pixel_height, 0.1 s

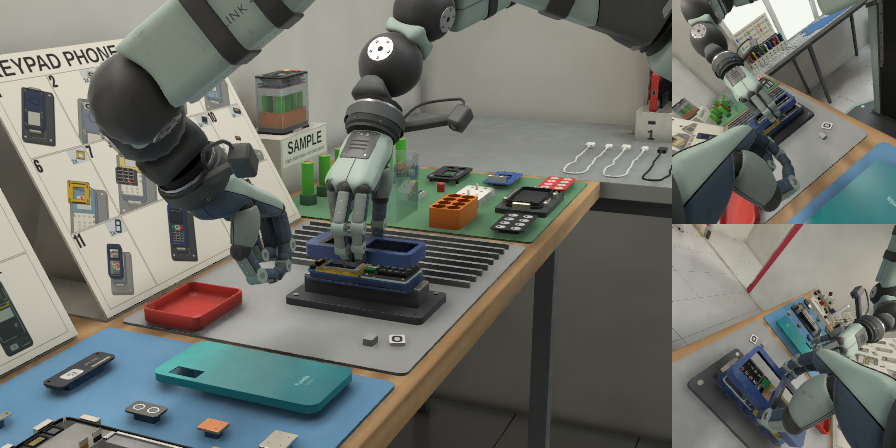R 25 289 932, -1 100 0, -44 -1 -90, 46, tips 13 10 105, 20 69 105, 5 69 105, -9 36 47. L -61 287 807, 25 96 -13, -46 0 -89, 0, tips 15 -33 90, 16 -42 91, 5 -36 58, -8 -35 51. Base. Camera 354, -1 28 96, 100 2 0

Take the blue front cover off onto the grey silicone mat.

R362235069500500500486t503533492i499484497m500484496r500500500 L275283067t500498499i500502499m500500500r500500500 B500500500
